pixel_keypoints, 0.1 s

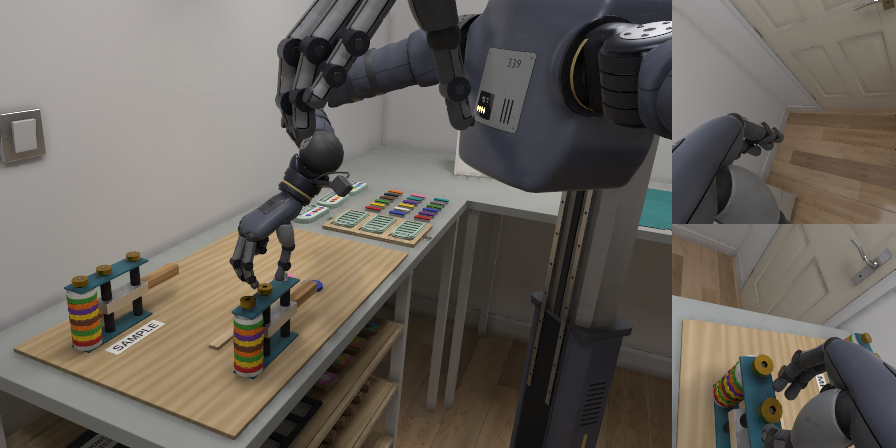R -115 86 939, -4 94 34, -87 14 -48, 31, tips 15 24 124, 23 70 125, 6 70 125, -10 40 64, -21 39 59. L 30 -73 377, -4 94 35, 95 -7 29, 96, tips 15 12 123, 21 -106 124, 4 -106 125, -13 -107 122, -28 -104 102. Camera 1423, 4 -94 -35

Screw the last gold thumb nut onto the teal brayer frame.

R430470498445569500413577497t500500500m500500500r500500502l500500499 L558092500
